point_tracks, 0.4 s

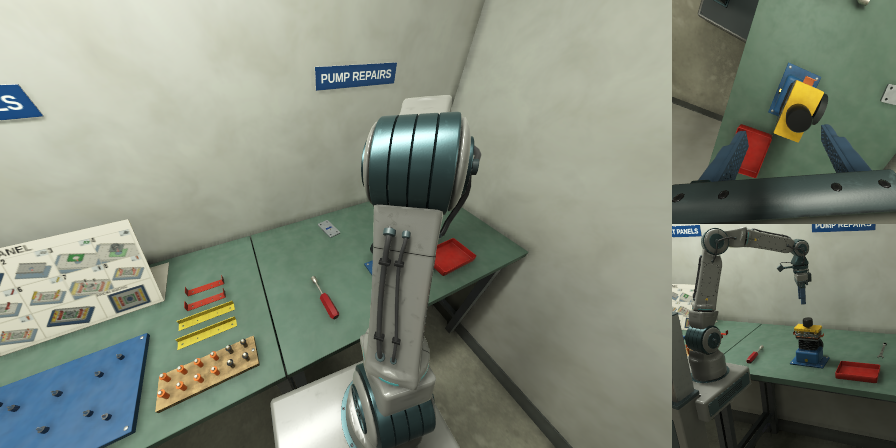R 219 -52 665, 1 77 64, -80 -38 46, 80. Base. Head -20 41. Camera 725, 0 -76 -66
0: (418.2, 168.0, 0.587)
1: (425.5, 211.4, 0.642)
2: (393.4, 199.7, 0.688)
base: (0.000, 0.000, 0.000)
head: (-0.354, 0.715)

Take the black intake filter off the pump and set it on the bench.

0: (407.5, 182.5, 0.655)
1: (414.7, 220.4, 0.710)
2: (386.1, 209.1, 0.756)
base: (0.000, 0.000, -0.001)
